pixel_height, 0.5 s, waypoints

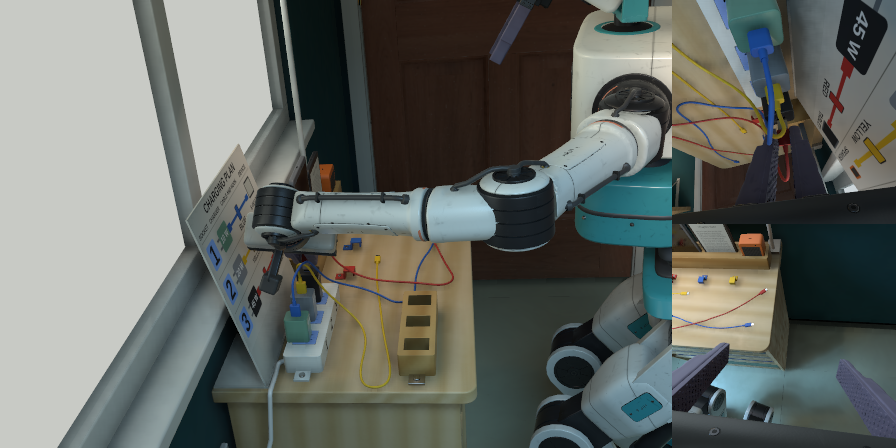R 292 432 1611, -52 85 -6, 17 16 97, 128. L -111 593 1104, 3 66 75, -98 -11 14, 15. Camera 709, -5 44 90, 99 10 0

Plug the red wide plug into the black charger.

R496053278 L305257110496500504485
